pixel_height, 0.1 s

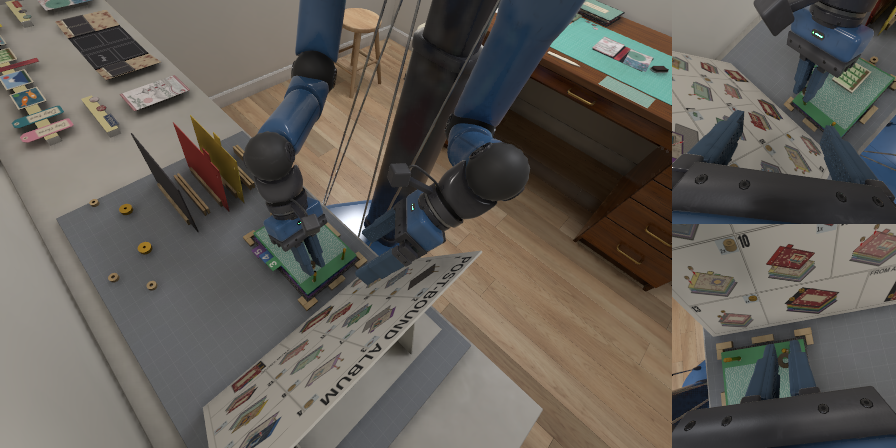R 1 568 297, 33 87 -37, -74 0 -68, 16. L 94 472 271, -63 76 -14, 19 32 93, 94. Base. Camera 670, 7 82 57, 100 -8 0

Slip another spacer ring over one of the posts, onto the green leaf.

R314265101500500500492 L369252198 B500500500
